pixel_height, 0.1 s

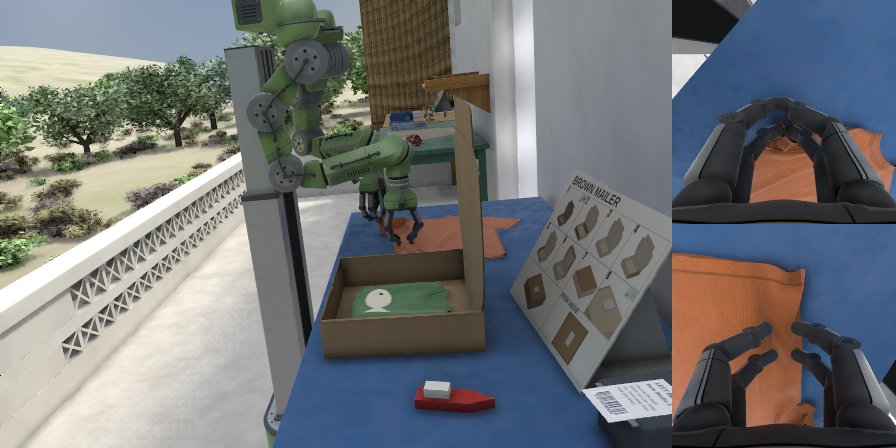R 137 496 1572, 0 100 0, -100 0 4, 20, tips 18 -20 146, 18 16 146, -18 16 146, -18 -16 145. L 74 494 1838, 0 100 0, 72 0 69, 0, tips 19 0 146, 18 -9 147, -18 -7 148, -18 8 148. Base. Camera 544, -3 26 96, 99 12 0

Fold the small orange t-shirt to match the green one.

R402239046500502500490t500501501i500503501m500503501r500497501 Lt500473481i500541471m500543468r500458470
